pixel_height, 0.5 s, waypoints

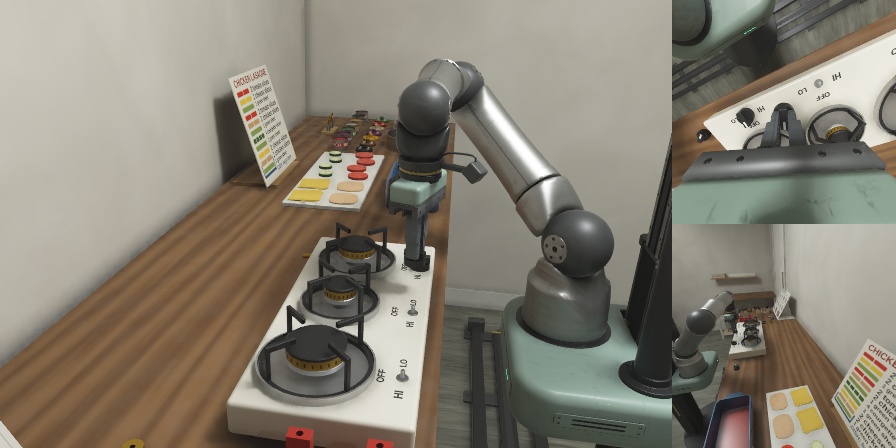R 129 383 836, 0 100 1, -52 1 -86, 11. Base. Camera 518, 0 38 93, 100 -1 0

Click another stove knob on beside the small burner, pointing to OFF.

R410281111499460501489 B500500500
